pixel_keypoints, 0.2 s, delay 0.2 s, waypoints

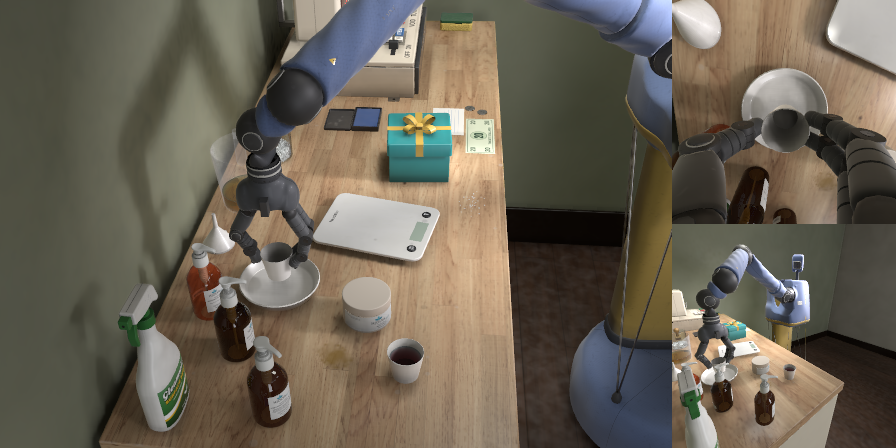R -113 54 1398, 5 79 61, 100 -1 -7, 50, tips 0 -37 177, 15 36 178, -15 35 178. Camera 973, -5 -79 -61

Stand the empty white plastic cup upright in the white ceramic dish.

R433478509426554508454554509t500503500i500498500m500498500
